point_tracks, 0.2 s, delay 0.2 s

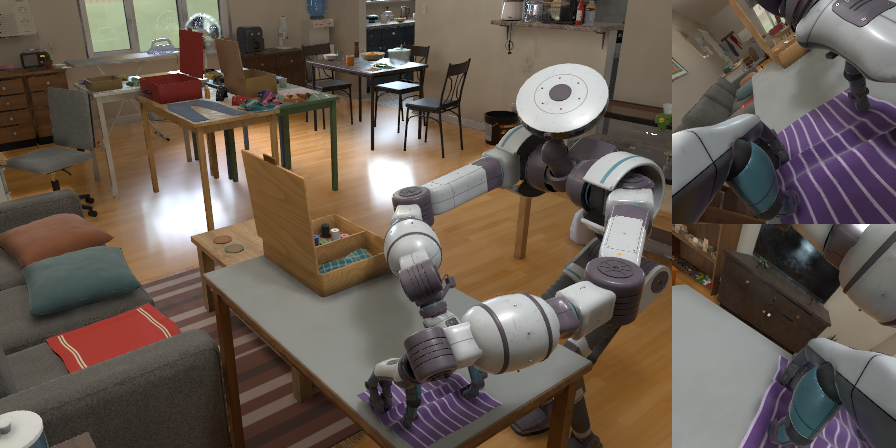R 287 363 1395, 3 92 39, 59 30 -75, 60, tips 21 16 153, 30 96 155, 6 97 154. L 131 407 1305, 2 92 39, 58 31 -75, 51, tips 22 -23 153, 30 -94 154, 6 -95 154. Base. Camera 915, -3 -92 -40
0: (461.3, 335.6, 1.348)
1: (445.9, 370.9, 1.425)
2: (471.5, 388.1, 1.365)
3: (0.021, 0.016, 0.153)
4: (0.030, 0.096, 0.155)
5: (0.006, 0.097, 0.154)
10: (396.3, 364.5, 1.258)
11: (406.0, 419.3, 1.278)
12: (384.5, 401.4, 1.332)
13: (0.022, -0.023, 0.153)
14: (0.030, -0.094, 0.154)
15: (0.006, -0.095, 0.154)
base: (0.000, 0.000, 0.000)

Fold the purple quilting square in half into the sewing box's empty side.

0: (460.6, 336.9, 1.350)
1: (448.5, 374.2, 1.419)
2: (467.3, 386.9, 1.375)
3: (0.022, 0.033, 0.151)
4: (0.030, 0.085, 0.153)
5: (0.006, 0.092, 0.153)
10: (395.8, 365.6, 1.259)
11: (404.7, 419.6, 1.282)
12: (384.8, 403.0, 1.332)
13: (0.022, -0.026, 0.153)
14: (0.030, -0.092, 0.154)
15: (0.006, -0.093, 0.154)
